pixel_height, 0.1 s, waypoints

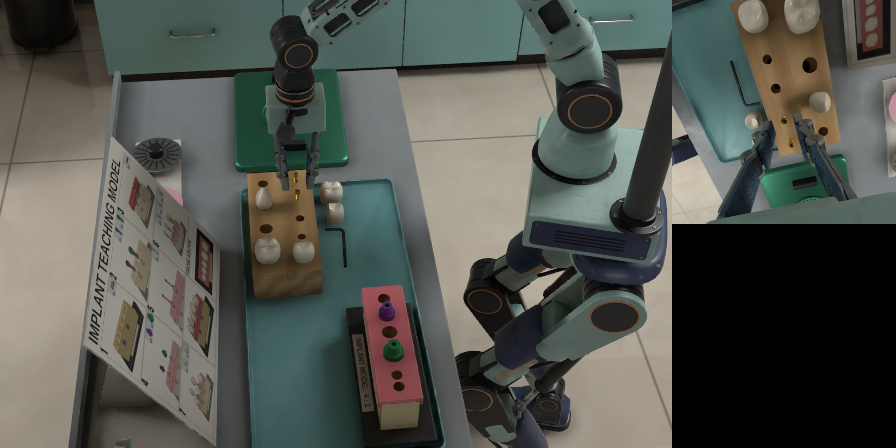R -70 1200 1310, -1 100 0, -100 -1 -10, 31. Camera 1318, 0 71 71, 100 0 0

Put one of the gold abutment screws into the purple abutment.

R296176117500499499500
